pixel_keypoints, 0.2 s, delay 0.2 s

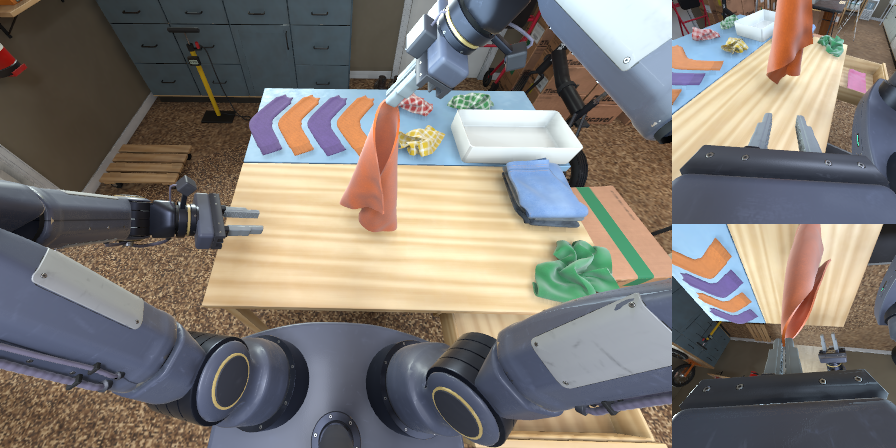R 98 -214 444, -46 24 86, -9 95 -31, 4. L -181 -5 597, 81 2 58, 34 79 -51, 34. Base. Camera 1527, 0 -54 -84

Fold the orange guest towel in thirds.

R616216500557296504556316500 L360493499422510500418481500 B500500500
